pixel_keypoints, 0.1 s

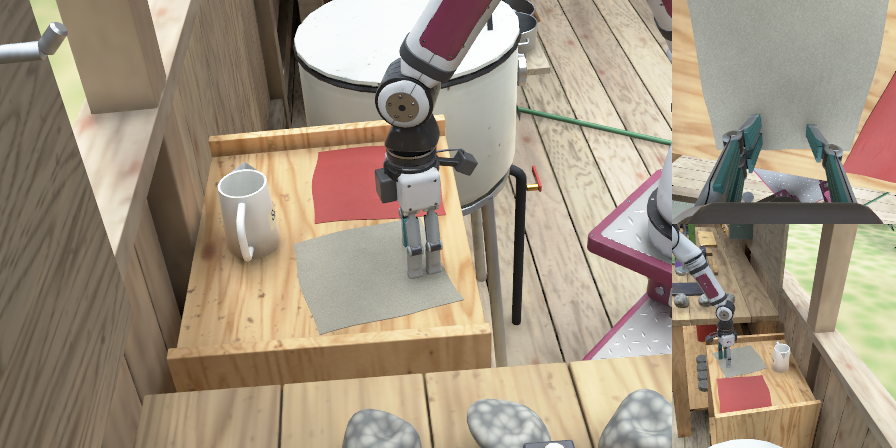R 111 35 1201, 10 79 60, -23 -57 79, 57. Camera 1590, -10 -79 -61

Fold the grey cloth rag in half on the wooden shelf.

R576437504587566505572520502
